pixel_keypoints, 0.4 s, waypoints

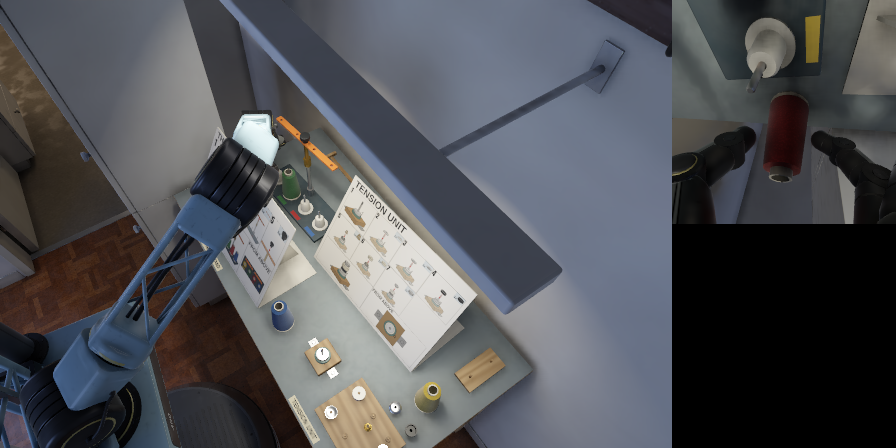R -240 -224 1459, -12 12 99, -88 44 -16, 60, tips 0 -43 176, 30 125 157, 0 41 178, -30 125 157. Base. Camera 1982, -2 -55 -83

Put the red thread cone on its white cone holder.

R423375515432385513414399512t500505499i500499501m500493499r500499501 B500500500
